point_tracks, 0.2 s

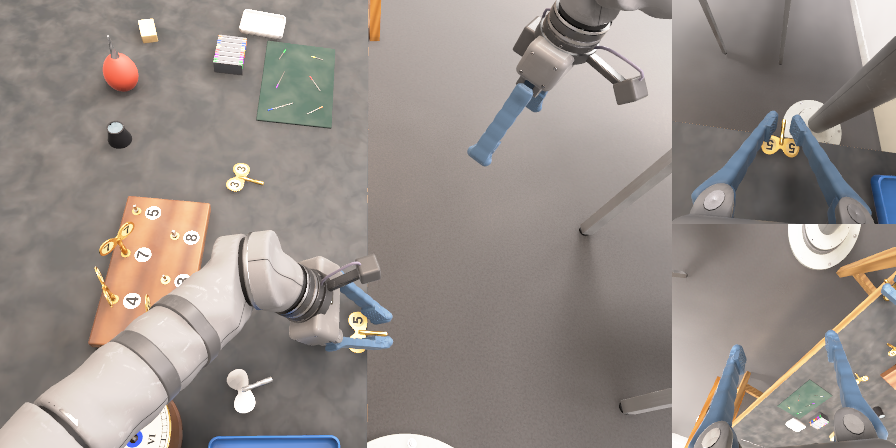R 240 -136 693, -13 47 87, -66 62 -42, 124. L 61 149 704, 61 39 68, -3 88 -48, 20. Camera 702, 13 -47 -87
0: (549.5, 61.0, 0.588)
1: (531.7, 99.5, 0.724)
2: (478.4, 154.3, 0.662)
10: (324.7, 304.2, 0.622)
11: (377.8, 342.0, 0.695)
12: (377.5, 314.4, 0.714)

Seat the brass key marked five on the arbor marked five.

10: (324.5, 306.6, 0.629)
11: (377.0, 344.3, 0.701)
12: (377.0, 317.0, 0.720)
